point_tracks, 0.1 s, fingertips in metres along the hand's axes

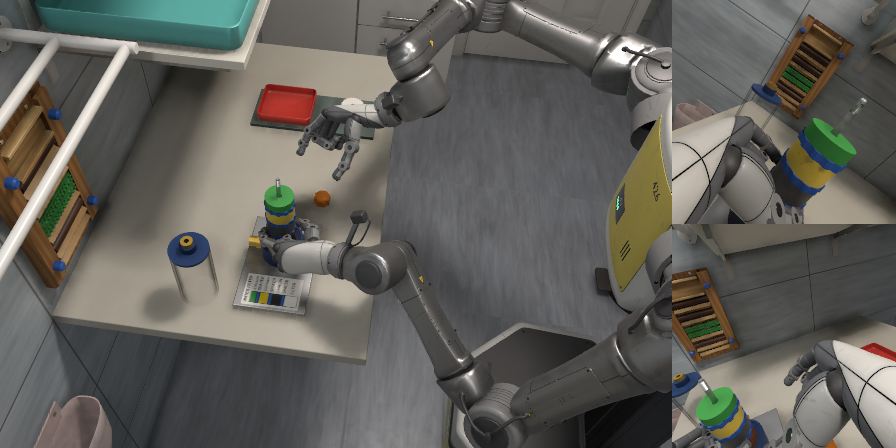R -31 -120 1169, -50 84 22, -73 -54 42, 50, tips 11 6 134, 16 96 136, 7 47 80, -11 43 72. L -105 6 1186, -37 -44 82, 92 -31 25, 32, tips 13 -16 134, 16 -82 135, 7 -47 75, -11 -44 67. Camera 1033, 3 -62 -79
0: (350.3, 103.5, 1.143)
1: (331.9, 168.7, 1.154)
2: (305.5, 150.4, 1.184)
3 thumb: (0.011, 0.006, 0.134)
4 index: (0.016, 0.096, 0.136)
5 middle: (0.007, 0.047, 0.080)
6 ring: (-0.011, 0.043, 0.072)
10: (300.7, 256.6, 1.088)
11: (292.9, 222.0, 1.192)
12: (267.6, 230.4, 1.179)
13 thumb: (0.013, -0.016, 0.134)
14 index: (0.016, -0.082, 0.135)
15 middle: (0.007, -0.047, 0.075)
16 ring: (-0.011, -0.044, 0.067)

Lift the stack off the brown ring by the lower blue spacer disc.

0: (350.3, 103.5, 1.142)
1: (331.9, 168.6, 1.154)
2: (305.6, 150.4, 1.183)
6 ring: (-0.011, 0.043, 0.071)
10: (300.8, 256.4, 1.087)
11: (289.4, 223.0, 1.190)
12: (271.2, 228.9, 1.180)
13 thumb: (0.014, -0.039, 0.130)
14 index: (0.018, -0.061, 0.131)
15 middle: (0.007, -0.047, 0.072)
16 ring: (-0.011, -0.045, 0.064)
